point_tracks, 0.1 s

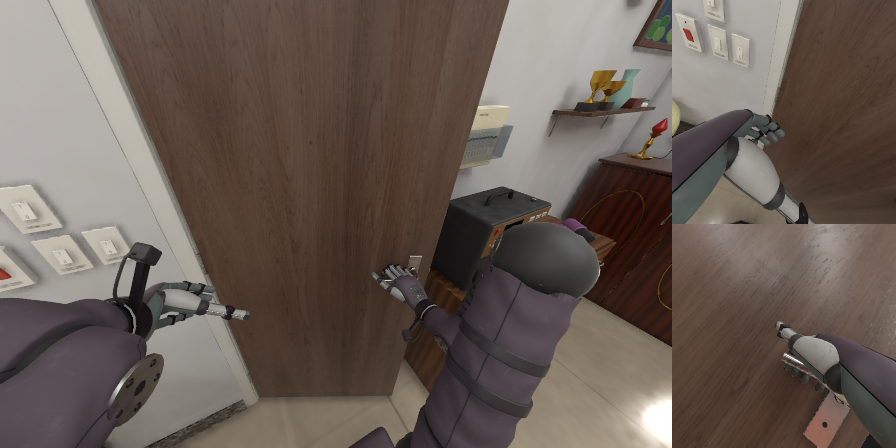R 176 224 767, -29 22 93, -27 -95 14, 0, tips 71 109 89, 22 76 117, 5 78 124, -13 72 118, -31 64 101. L -207 145 412, 55 31 77, 79 10 -61, 114, tips 15 24 137, 21 -109 141, 4 -109 141, -13 -110 136, -28 -111 118. Camera 1568, 0 -85 -53
0: (407.4, 290.3, 0.655)
1: (387.4, 291.2, 0.765)
2: (385.7, 285.4, 0.768)
3: (0.071, 0.109, 0.089)
4: (0.022, 0.076, 0.117)
5: (0.005, 0.078, 0.124)
6: (-0.013, 0.072, 0.118)
7: (-0.031, 0.064, 0.101)
10: (143.3, 298.6, 0.319)
11: (242.2, 314.6, 0.371)
12: (206.4, 291.4, 0.453)
13: (0.015, 0.024, 0.137)
14: (0.021, -0.109, 0.141)
15: (0.004, -0.109, 0.141)
16: (-0.013, -0.110, 0.136)
17: (-0.028, -0.111, 0.118)

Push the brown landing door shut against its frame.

0: (405.7, 289.4, 0.663)
1: (386.2, 290.4, 0.773)
2: (384.4, 284.7, 0.776)
3: (0.072, 0.109, 0.089)
4: (0.022, 0.077, 0.118)
5: (0.005, 0.062, 0.113)
6: (-0.012, 0.057, 0.107)
7: (-0.029, 0.052, 0.091)
